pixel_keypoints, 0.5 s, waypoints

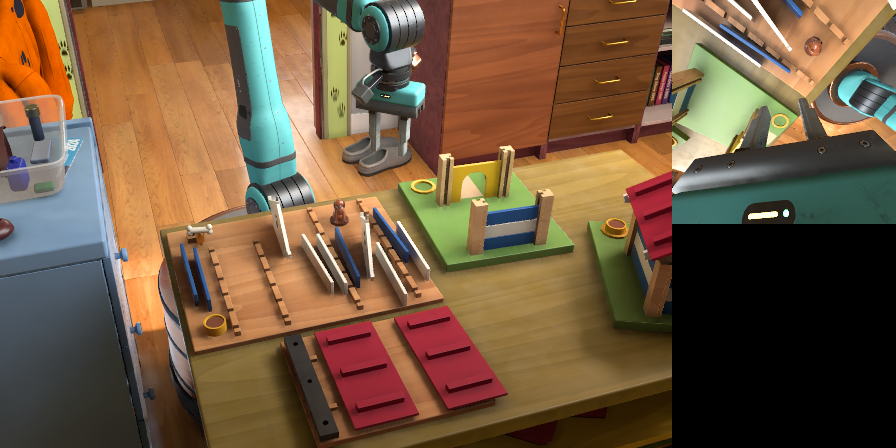R 95 -140 1416, 1 83 56, -91 -22 34, 40. Camera 839, -1 -83 -56

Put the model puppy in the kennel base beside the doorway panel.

R503350516519437523487439506
